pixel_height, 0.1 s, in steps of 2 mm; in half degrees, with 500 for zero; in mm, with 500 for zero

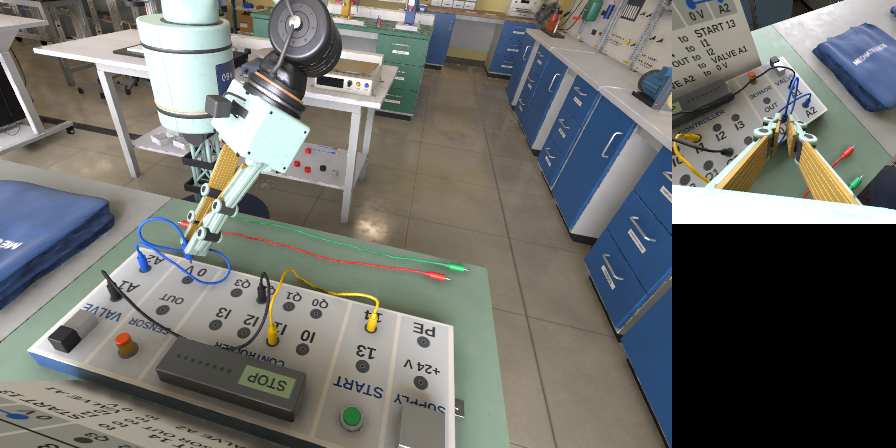R -191 370 424, -47 82 -32, -57 -1 82, 11. Camera 1279, 5 61 79, 100 -8 0

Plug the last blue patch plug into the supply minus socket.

R193245450498499501495
